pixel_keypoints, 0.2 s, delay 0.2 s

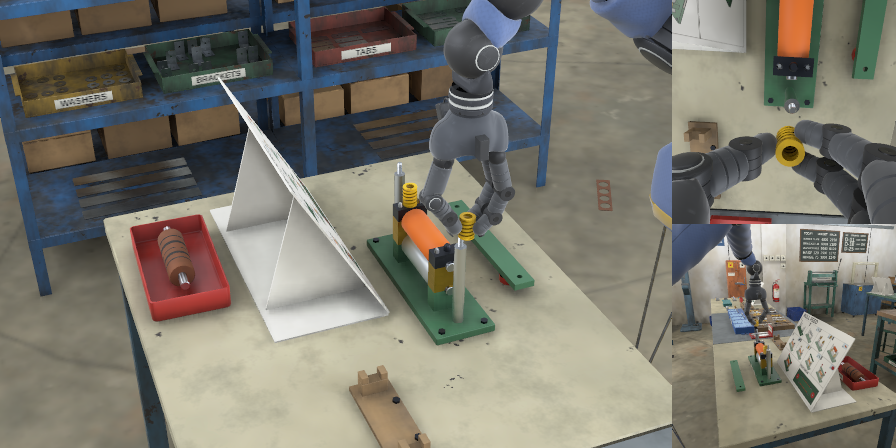R 185 -6 1523, 2 85 53, 94 -19 27, 12, tips 0 -17 176, 15 18 178, -15 17 178. Base. Camera 1034, -3 -84 -54

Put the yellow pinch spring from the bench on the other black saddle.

R613363537605472537617468535t500509497i500494498m500494498
